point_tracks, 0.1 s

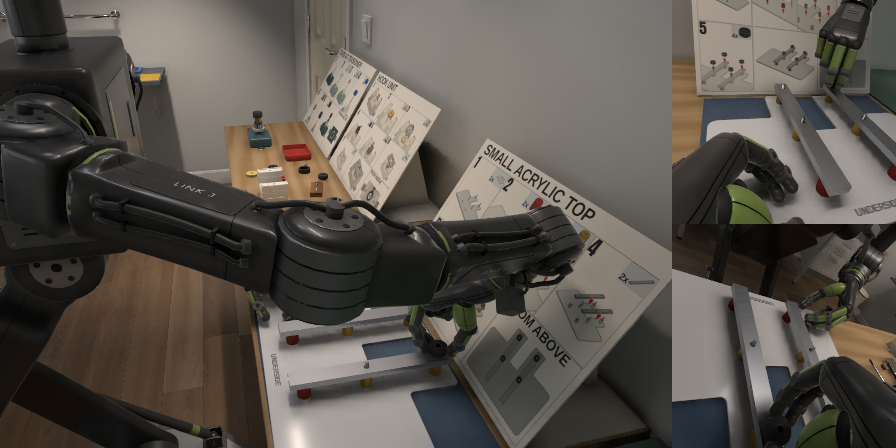R 146 172 706, 0 87 49, -89 -22 39, 19, tips 14 29 123, 24 64 125, 6 63 124, -10 40 64, -21 39 57. L -100 146 825, 17 94 -28, -97 12 -20, 20, tips 15 -29 124, 24 -64 125, 6 -64 125, -10 -40 66, -21 -39 60. Base. Camera 544, 0 -88 -47
0: (446.8, 275.0, 0.647)
1: (451.3, 348.4, 0.698)
2: (424.6, 339.8, 0.714)
3: (0.014, 0.029, 0.123)
4: (0.024, 0.064, 0.125)
5: (0.006, 0.063, 0.124)
6: (-0.010, 0.040, 0.064)
7: (-0.021, 0.039, 0.057)
10: (265.3, 242.0, 0.859)
11: (263.0, 312.8, 0.821)
12: (286.9, 309.1, 0.829)
13: (0.015, -0.029, 0.124)
14: (0.024, -0.064, 0.125)
15: (0.006, -0.064, 0.125)
16: (-0.010, -0.040, 0.066)
17: (-0.021, -0.039, 0.060)
base: (0.000, 0.000, 0.000)

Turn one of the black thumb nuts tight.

0: (446.3, 274.4, 0.648)
1: (445.4, 346.9, 0.701)
2: (429.8, 340.2, 0.713)
3: (0.019, 0.062, 0.110)
4: (0.021, 0.047, 0.118)
5: (0.005, 0.049, 0.117)
6: (-0.010, 0.040, 0.061)
7: (-0.020, 0.040, 0.056)
10: (265.8, 245.1, 0.861)
11: (261.6, 316.1, 0.824)
12: (287.7, 312.3, 0.833)
15: (0.006, -0.072, 0.128)
base: (0.000, 0.000, -0.001)
